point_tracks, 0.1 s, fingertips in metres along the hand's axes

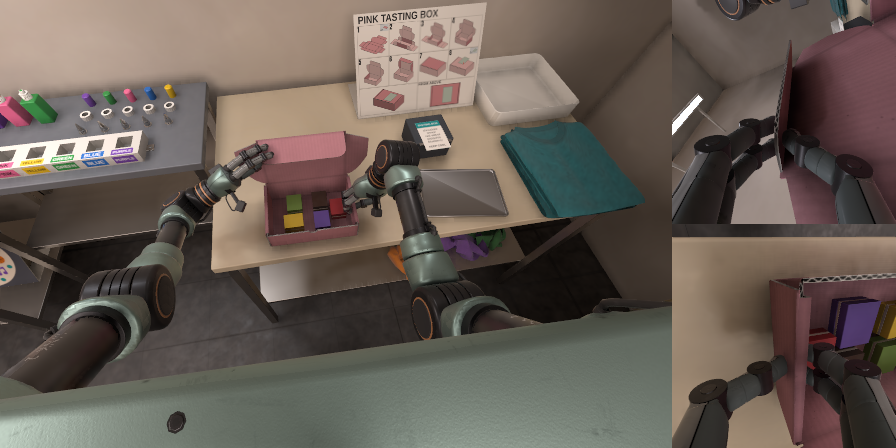R 53 -49 828, -31 37 88, -94 0 -33, 2, tips 0 -4 139, 12 14 147, -12 15 147. L -167 -164 721, 83 -56 1, 0 0 100, 0, tips 0 6 145, 12 -11 148, -12 -10 148. Base. Camera 747, 0 -49 -87
0: (372.6, 183.7, 0.723)
1: (358.0, 205.0, 0.832)
2: (350.7, 204.9, 0.825)
3 thumb: (0.000, -0.004, 0.139)
4 index: (0.012, 0.014, 0.147)
5 middle: (-0.012, 0.015, 0.147)
10: (222.2, 181.9, 0.720)
11: (265.3, 154.5, 0.731)
12: (263.3, 152.5, 0.711)
13 thumb: (0.000, 0.006, 0.145)
14 index: (0.012, -0.011, 0.148)
15 middle: (-0.012, -0.010, 0.148)
base: (0.000, 0.000, 0.000)

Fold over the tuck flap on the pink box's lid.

0: (370.8, 188.0, 0.736)
1: (357.0, 209.1, 0.844)
2: (350.3, 209.0, 0.838)
3 thumb: (0.000, 0.014, 0.130)
4 index: (0.012, -0.009, 0.136)
5 middle: (-0.012, -0.010, 0.136)
10: (208.3, 191.7, 0.718)
11: (251.8, 164.1, 0.734)
12: (249.0, 161.4, 0.710)
13 thumb: (0.000, 0.010, 0.144)
14 index: (0.012, -0.013, 0.146)
15 middle: (-0.012, -0.011, 0.146)
